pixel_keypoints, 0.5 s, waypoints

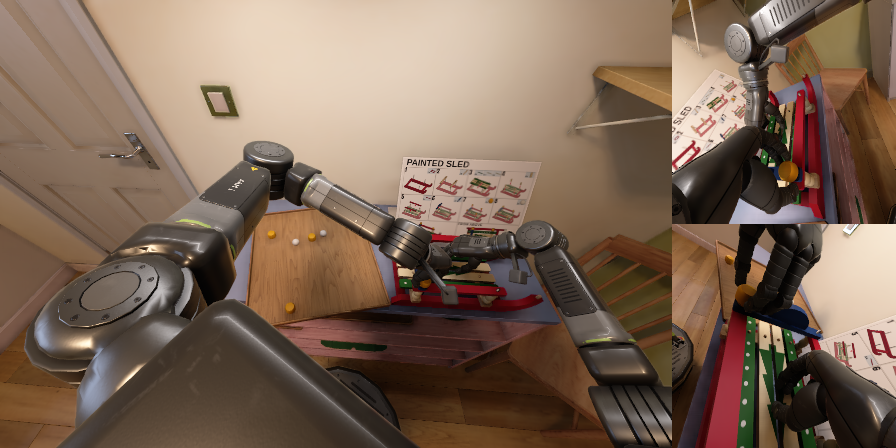R 344 127 657, 0 65 76, -83 -42 36, 16, tips 15 32 124, 24 62 125, 6 63 125, -10 40 66, -22 39 59. L 220 140 557, 0 66 75, -90 32 -29, 32, tips 15 -23 124, 23 -70 125, 7 -70 125, -10 -41 64, -22 -39 59. Base. Head 34 49. Camera 657, 0 -66 -75

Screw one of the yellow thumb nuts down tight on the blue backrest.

R633535520624577513606564521t498485502i499500500m500500501r500500500l500500499 L605541499586592491590571510t500500500i500500500m500501500r500500501l501500500 B500500500 E499500
